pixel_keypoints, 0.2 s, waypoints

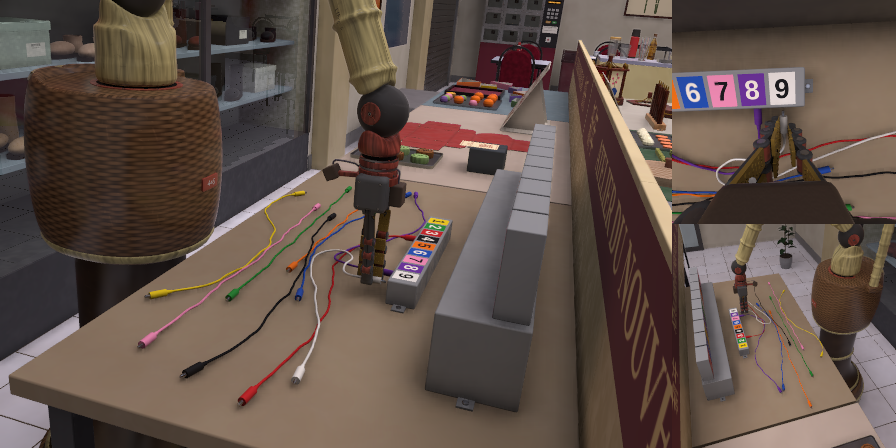R 57 82 1107, -6 94 34, -32 30 -90, 10. Base. Camera 486, 7 -94 -34

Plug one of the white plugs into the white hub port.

R542472498537567494534573502 B500500500
